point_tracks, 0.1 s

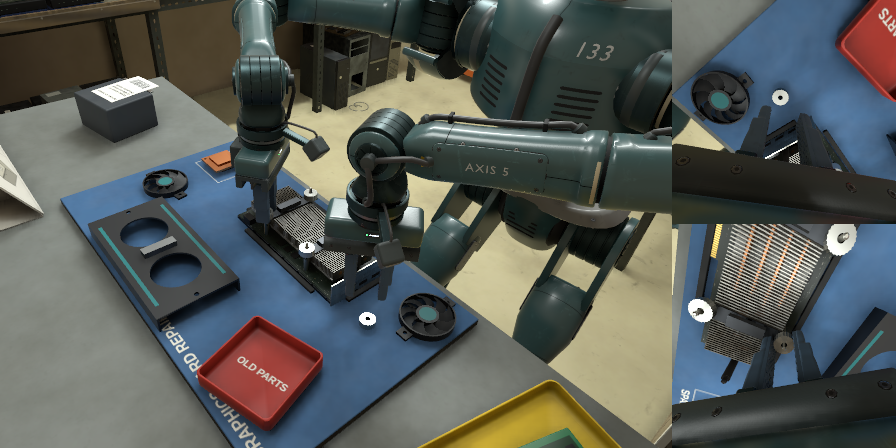R -108 -23 778, -5 78 63, -20 61 -77, 22. L 40 81 648, -4 78 62, -99 -12 8, 30. Base. Camera 544, 5 -78 -63
0: (262.2, 139.9, 0.703)
1: (269.3, 200.6, 0.794)
2: (260.9, 216.2, 0.762)
10: (374.5, 212.0, 0.574)
11: (346.4, 283.3, 0.650)
12: (385.3, 288.4, 0.646)
base: (0.000, 0.000, 0.000)

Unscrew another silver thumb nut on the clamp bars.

0: (261.2, 139.3, 0.703)
1: (263.0, 204.0, 0.785)
2: (265.8, 211.7, 0.770)
10: (373.8, 205.6, 0.571)
11: (349.0, 271.8, 0.657)
12: (381.2, 289.9, 0.634)
